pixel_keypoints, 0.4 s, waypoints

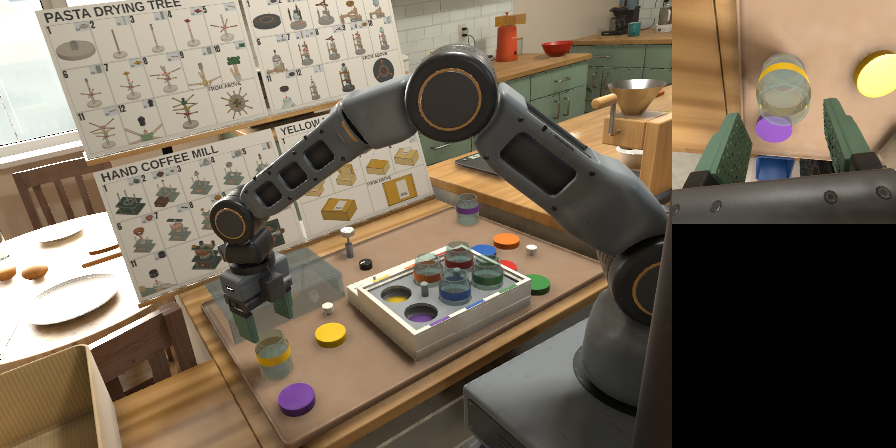R -113 155 775, 13 91 40, 66 -38 64, 64. Base. Camera 552, -13 -90 -41

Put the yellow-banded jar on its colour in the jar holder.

R419572519414687518452647517 B500500500
